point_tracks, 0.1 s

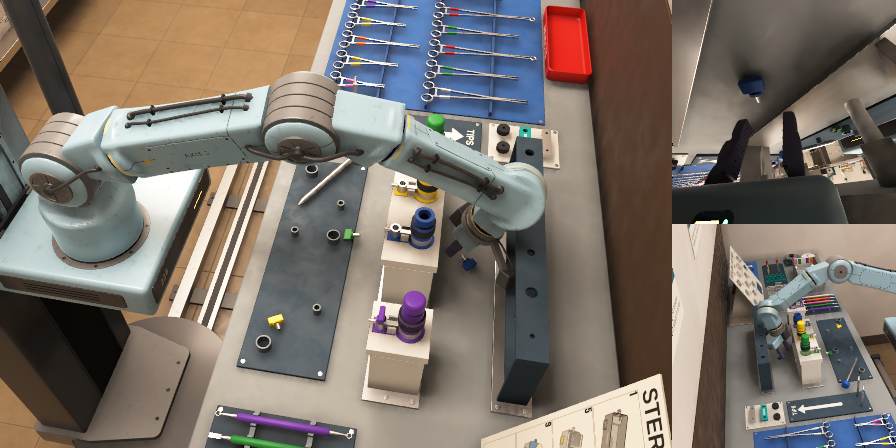R 199 42 1099, -30 42 85, -74 46 -49, 38. Base. Camera 917, 0 -63 -77
0: (489.0, 217.0, 0.996)
1: (464.3, 239.6, 1.113)
2: (441.8, 256.1, 1.085)
base: (0.000, 0.000, 0.000)

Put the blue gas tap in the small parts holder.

0: (488.3, 217.4, 0.999)
1: (465.4, 241.4, 1.115)
2: (443.5, 258.7, 1.086)
